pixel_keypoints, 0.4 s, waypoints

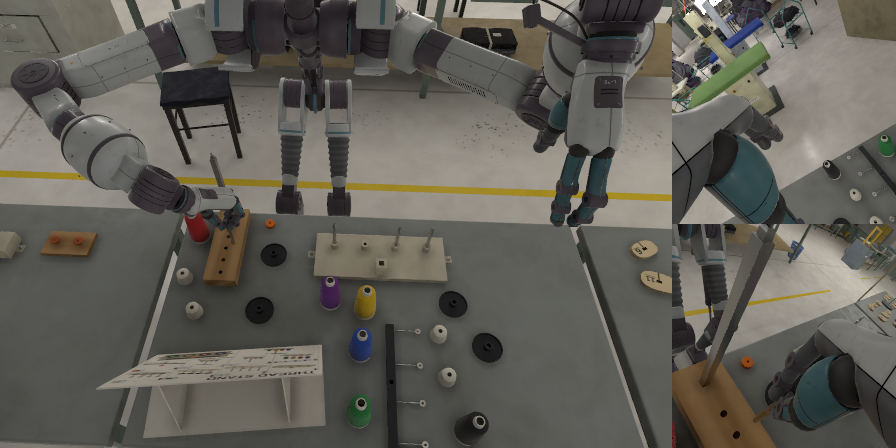R -296 -2 1136, -1 58 82, 90 -35 26, 0, tips 21 50 154, 34 67 155, 9 68 155. L 326 -70 642, -1 58 82, 5 -81 58, 119, tips 21 14 152, 30 -130 154, 6 -130 154. Base. Camera 1850, 0 -58 -81

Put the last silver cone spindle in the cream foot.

R444468482446511485453509483t500505499i499497499m500497499 L755338500705382500728487500 B500500500
